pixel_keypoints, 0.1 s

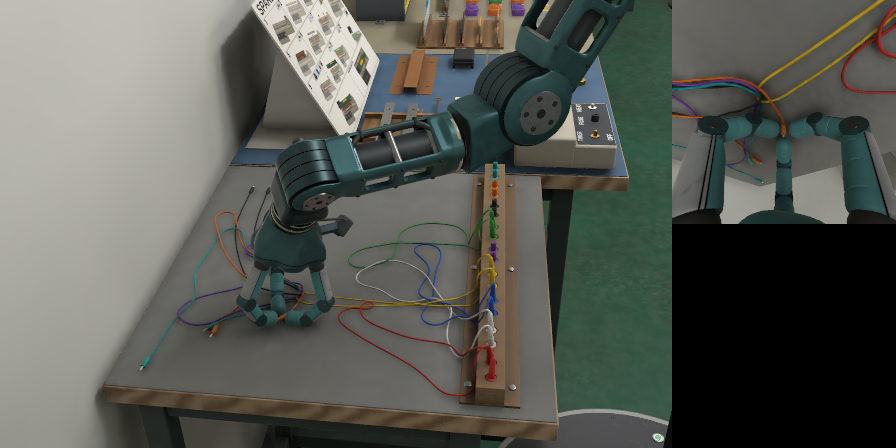R -74 127 1065, -13 91 39, 21 41 -89, 14, tips 0 -15 136, 13 8 136, -13 8 136. Base. Camera 677, -6 -84 -54

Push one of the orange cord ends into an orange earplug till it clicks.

R453521501441635499445653503t500501501i499500501m501500501 B500500500
